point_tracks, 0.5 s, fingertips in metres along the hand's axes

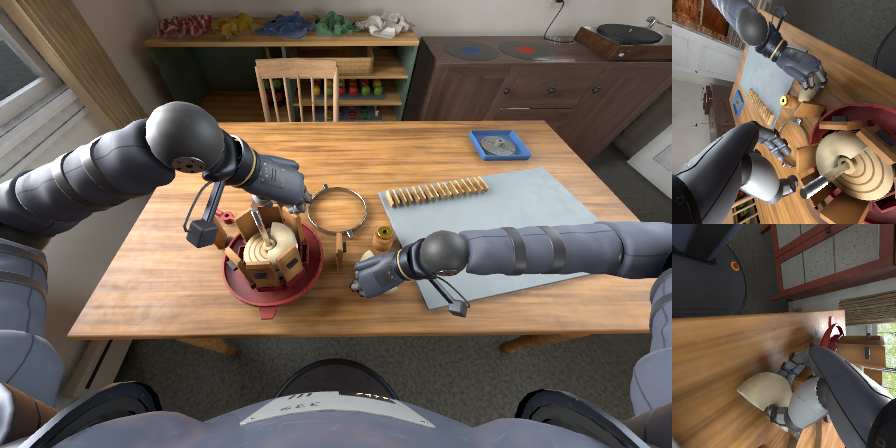R 82 126 576, -6 7 100, -86 51 -8, 37, tips 15 17 124, 23 71 125, 7 69 125, -9 40 62, -21 39 56. L -108 -38 473, -24 18 95, -97 -6 -23, 30, tips 15 -25 124, 24 -69 125, 6 -70 125, -10 -40 66, -21 -39 60. Base. Camera 569, 0 -60 -80
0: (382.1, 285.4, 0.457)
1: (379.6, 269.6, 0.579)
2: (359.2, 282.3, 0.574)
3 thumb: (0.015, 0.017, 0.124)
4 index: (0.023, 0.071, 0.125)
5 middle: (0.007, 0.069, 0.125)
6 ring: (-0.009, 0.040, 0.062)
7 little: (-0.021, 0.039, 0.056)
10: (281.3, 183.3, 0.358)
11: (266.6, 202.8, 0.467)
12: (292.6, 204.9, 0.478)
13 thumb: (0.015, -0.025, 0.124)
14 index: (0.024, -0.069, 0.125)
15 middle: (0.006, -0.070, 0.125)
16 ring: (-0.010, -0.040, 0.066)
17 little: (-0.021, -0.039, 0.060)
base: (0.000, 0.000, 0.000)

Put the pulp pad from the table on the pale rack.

0: (389.0, 260.8, 0.376)
1: (384.0, 250.6, 0.497)
2: (365.8, 260.4, 0.495)
3 thumb: (0.015, 0.032, 0.123)
4 index: (0.023, 0.065, 0.124)
5 middle: (0.006, 0.061, 0.123)
6 ring: (-0.010, 0.041, 0.057)
7 little: (-0.021, 0.040, 0.052)
10: (215.8, 159.3, 0.376)
11: (221.8, 195.5, 0.483)
12: (247.5, 196.7, 0.489)
14 index: (0.024, -0.069, 0.126)
